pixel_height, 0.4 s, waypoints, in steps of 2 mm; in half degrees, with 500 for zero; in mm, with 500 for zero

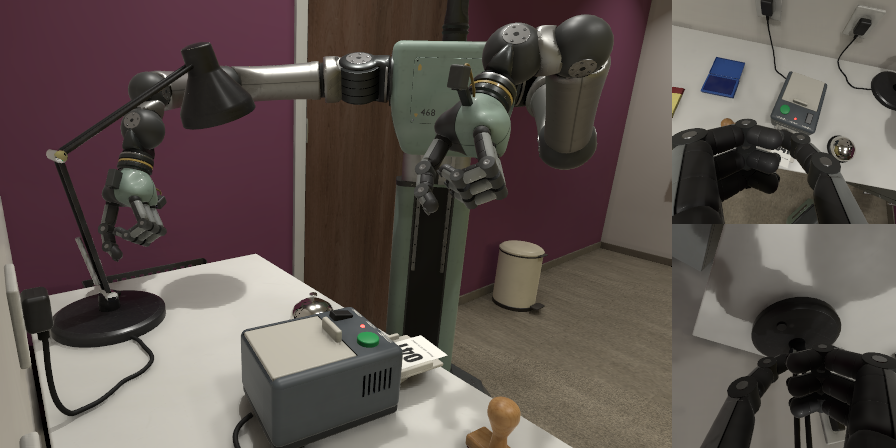R -374 264 713, -6 87 -49, 98 -4 -18, 0, tips 0 0 145, 23 11 108, 0 11 109, -23 11 108. L 121 110 506, -48 76 -44, -70 -3 71, 0, tips 0 0 145, 23 -11 108, 0 -11 108, -23 -11 108. Camera 1160, 1 27 96, 100 -3 0

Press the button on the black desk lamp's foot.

R115274427500500500500t500499499i500500500m500501500r500500500 L432200525t500501500i500500500m500500500r500500500
